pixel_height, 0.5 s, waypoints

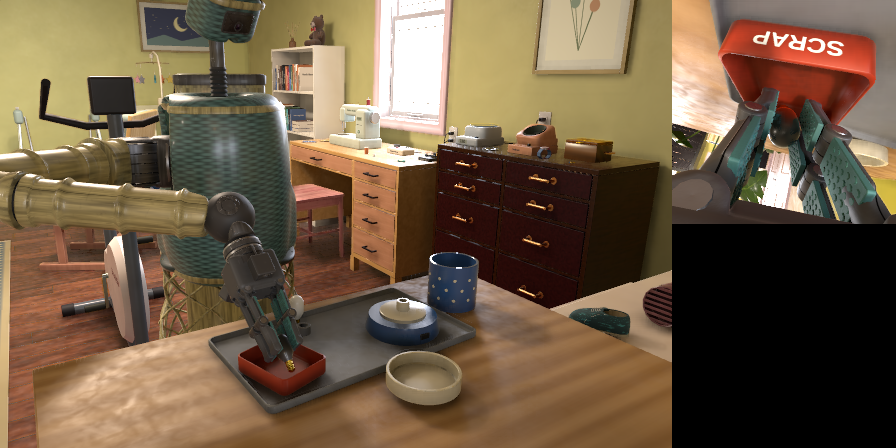R -83 388 715, 42 68 -60, 82 1 58, 22. Camera 443, 0 27 96, 100 0 0

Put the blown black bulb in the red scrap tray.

R279345048500500500494
